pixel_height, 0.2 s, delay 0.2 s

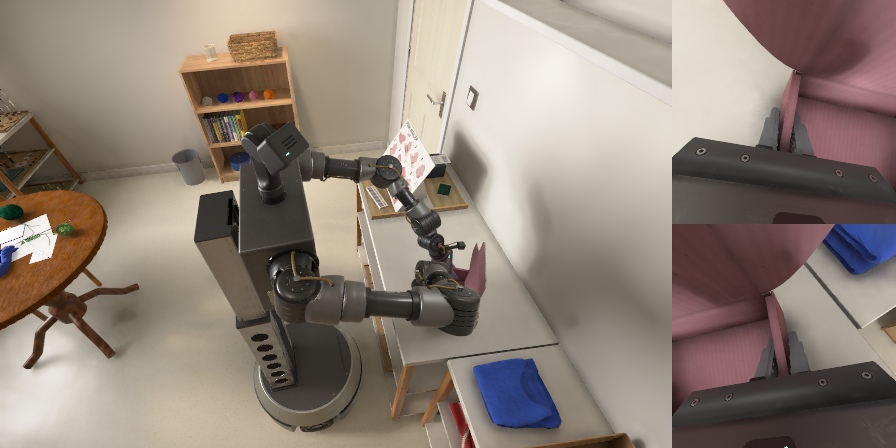R 352 1091 540, 55 82 -15, -29 1 -96, 14. L 416 1091 749, 55 82 -16, -28 0 -96, 14. Base. Camera 1127, -4 72 69, 100 5 0

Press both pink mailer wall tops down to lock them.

R453321054497500495518 L455271052498500495520 B500500500
